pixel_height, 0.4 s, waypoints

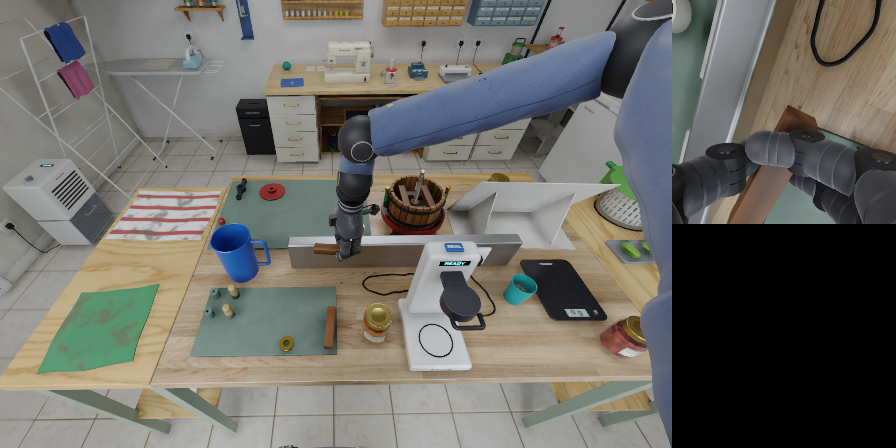R 18 639 514, -8 99 7, 30 9 -95, 2, tips 0 -25 177, 15 -14 156, -15 13 180. Base. Head 0 46. Camera 808, 0 72 69, 100 0 0

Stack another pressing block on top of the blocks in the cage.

R376209225502499499498t500512496i500500500m500482492 B500500500
